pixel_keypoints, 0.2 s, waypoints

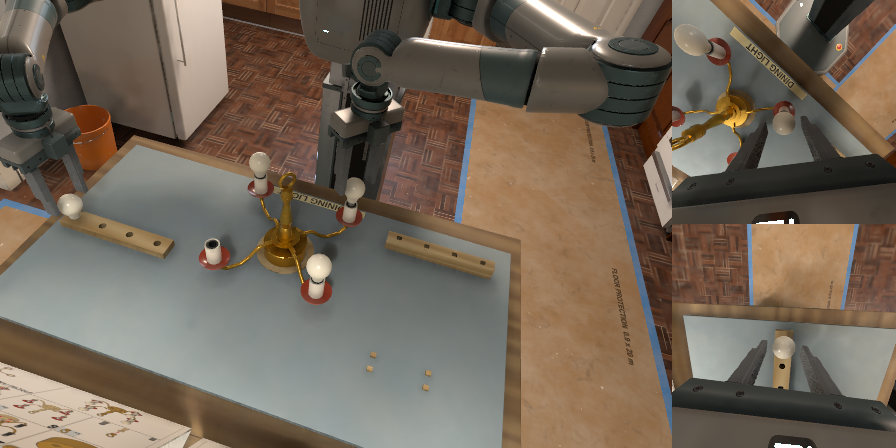R -530 -52 892, -11 67 73, 37 -66 66, 62. L 39 -83 895, -10 68 73, 84 -34 43, 62. Base. Camera 757, 10 -67 -73

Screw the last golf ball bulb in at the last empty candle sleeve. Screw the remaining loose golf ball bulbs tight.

R214400519220490517250451516 L526374519534437516500456517 B500500500
